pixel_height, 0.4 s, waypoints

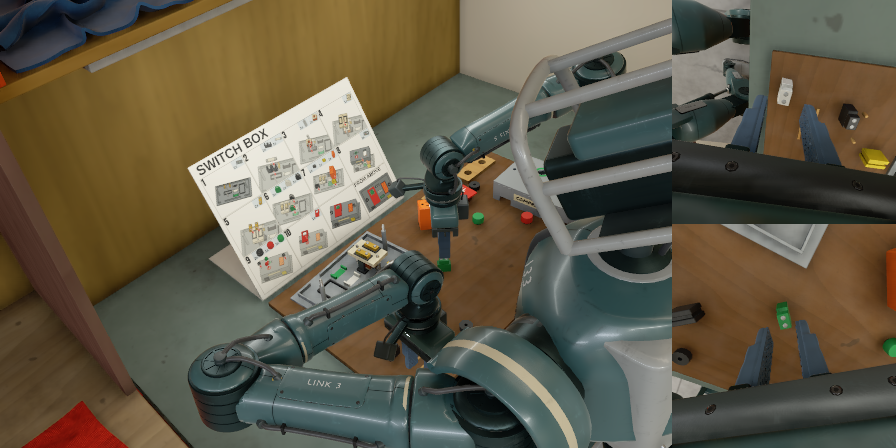R 104 881 946, 0 100 0, 6 0 100, 25. L 33 880 662, 0 100 0, -61 0 79, 35. Base. Camera 957, -8 64 76, 99 12 0

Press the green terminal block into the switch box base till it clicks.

R443250063500499500500 L420367076500500500500 B500500500
